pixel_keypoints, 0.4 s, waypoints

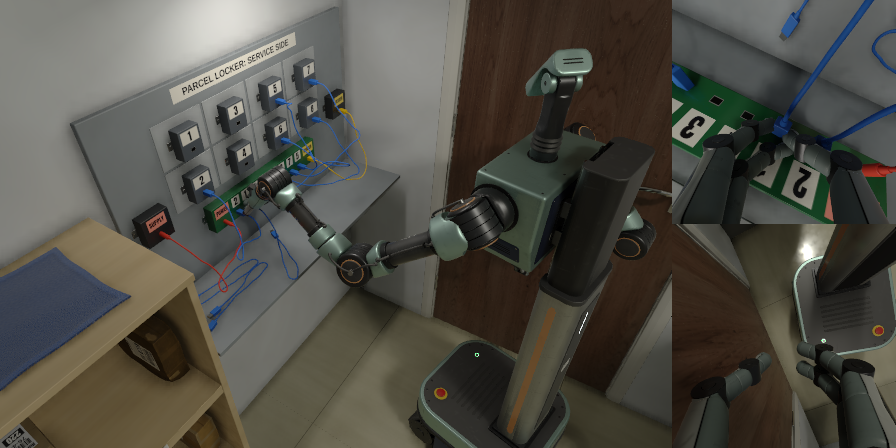R 671 153 1654, 25 84 48, -81 45 -38, 27, tips 0 -23 145, 12 22 147, -12 21 146. L -271 -62 1475, -45 22 87, -38 83 -41, 0, tips 0 7 143, 12 -16 147, -12 4 140. Base. Camera 1849, -5 -78 -62

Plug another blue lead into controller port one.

R686521501691559500685566502t500500500i500500500m500499500 L425455499411476497415465500t500502500i500499500m500499500 B501500499
